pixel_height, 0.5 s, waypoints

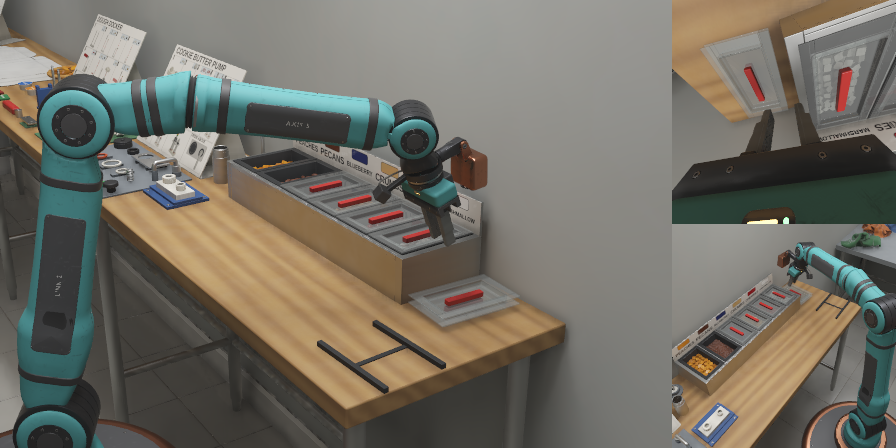R 190 648 1522, 29 94 18, -51 -1 86, 30. Camera 782, 0 38 92, 100 1 0

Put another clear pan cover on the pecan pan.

R462277066499501499500
